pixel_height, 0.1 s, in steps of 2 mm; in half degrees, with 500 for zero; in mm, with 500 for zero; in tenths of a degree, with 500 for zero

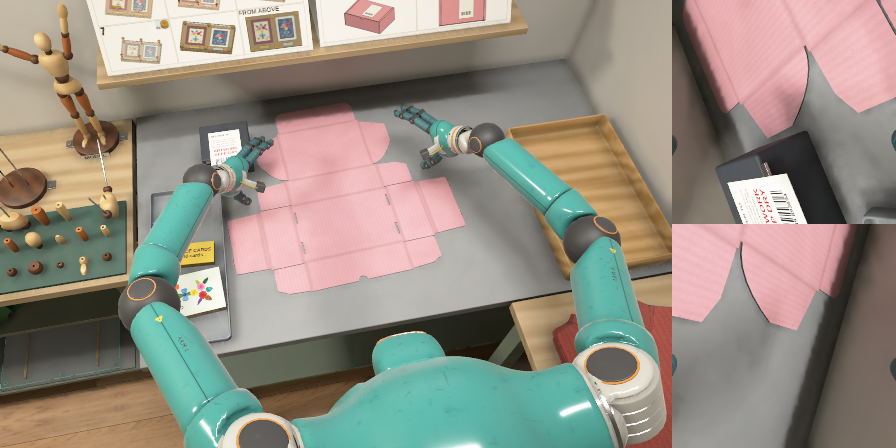R 194 1061 885, -52 65 56, -43 -76 49, 126, tips 0 -75 146, 12 74 147, -12 74 147. L -181 1068 789, 32 71 63, -31 71 -63, 126, tips 0 75 145, 12 -74 147, -12 -74 147. Base. Camera 1944, 0 85 52, 100 -1 0

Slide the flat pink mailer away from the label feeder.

R412140437500500500500t500500500i500500500m500500500 L255173433501499500500
